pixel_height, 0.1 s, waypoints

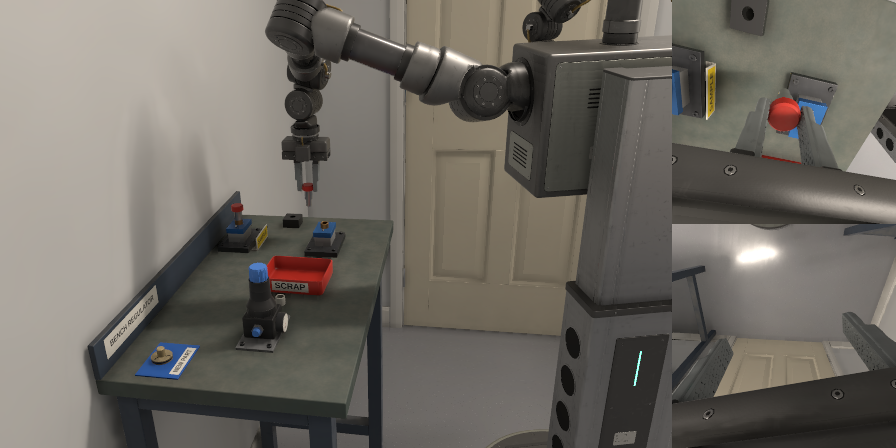R 512 376 1618, 0 100 0, -99 0 -10, 110. L -88 510 1447, -1 100 1, 98 1 -18, 29. Base. Camera 649, -1 39 92, 100 4 0

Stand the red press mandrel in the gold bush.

R534108273500500500500 L317187147500501499471
